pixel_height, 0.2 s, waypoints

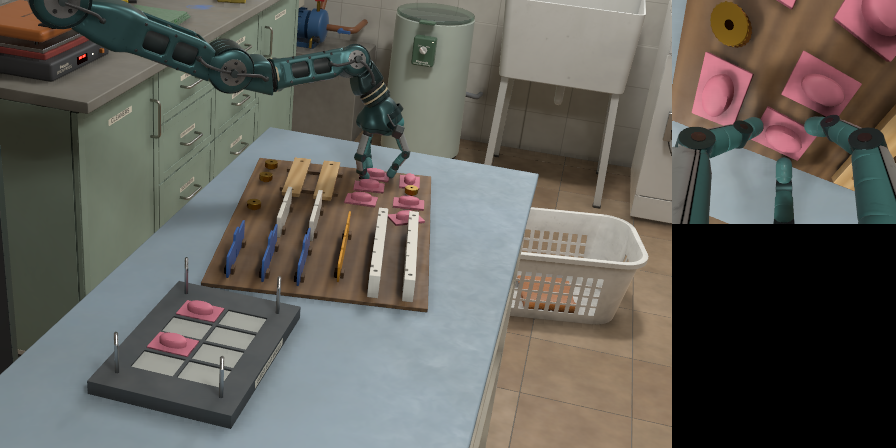R 143 775 1881, 0 100 0, -99 0 16, 50, tips 0 -33 152, 29 17 153, -29 17 153. Base. Camera 800, 3 44 90, 100 -8 0

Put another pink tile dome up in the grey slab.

R374169024500500500498t500502501i498498500m503498500 B500500500
